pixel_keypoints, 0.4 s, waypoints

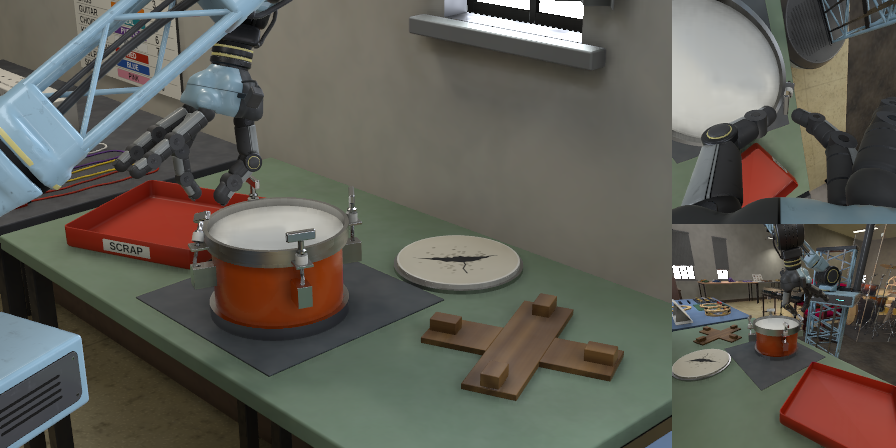R -185 -54 1625, -18 98 7, -86 -12 -50, 20, tips 0 -23 176, 30 122 159, 0 20 178, -30 125 157. Camera 1555, -3 -93 -37

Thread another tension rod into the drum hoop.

R387360506381484501354474500t500500500i500503497m500501500r500499501
